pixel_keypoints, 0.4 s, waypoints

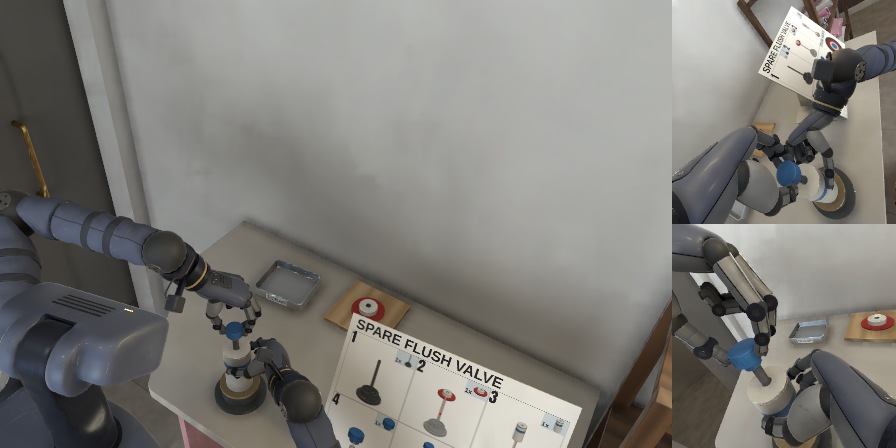R -194 278 1183, -82 21 53, 33 -58 74, 32, tips 21 14 124, 15 78 125, 6 45 63, -10 43 56, -22 41 51. L -199 202 1123, -5 78 63, -99 7 -16, 25, tips 15 -27 124, 24 -67 125, 6 -68 124, -10 -40 61, -21 -40 55. Base. Camera 1078, 4 -78 -63

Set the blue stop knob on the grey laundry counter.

R450693501401711506408692496t499532492i504470492m500500500r500500500l500500500 L392583495390652494405646497t502490498i499506499m500504499r500499495l500499497 B500500500
